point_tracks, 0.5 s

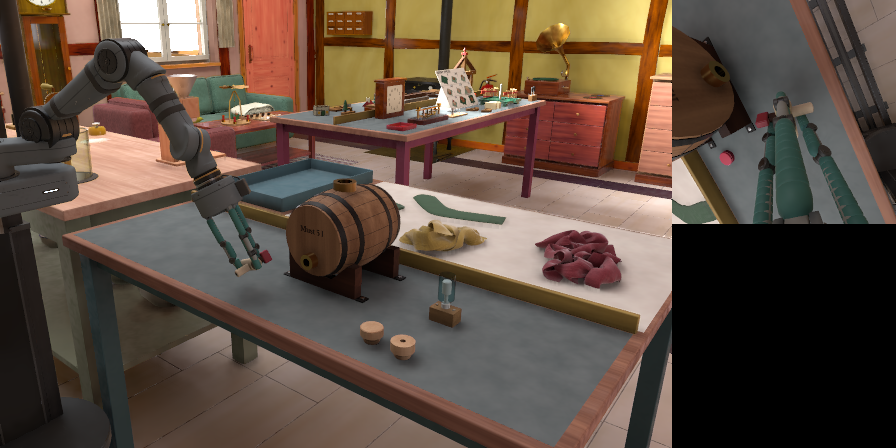R -190 89 1318, 43 89 15, -42 35 -84, 40. Base. Camera 1382, 0 -95 -32
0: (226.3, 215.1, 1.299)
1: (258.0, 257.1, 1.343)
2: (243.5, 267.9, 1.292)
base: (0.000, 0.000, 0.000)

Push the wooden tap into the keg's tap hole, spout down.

0: (223.5, 218.4, 1.298)
1: (261.3, 258.4, 1.313)
2: (244.4, 269.0, 1.281)
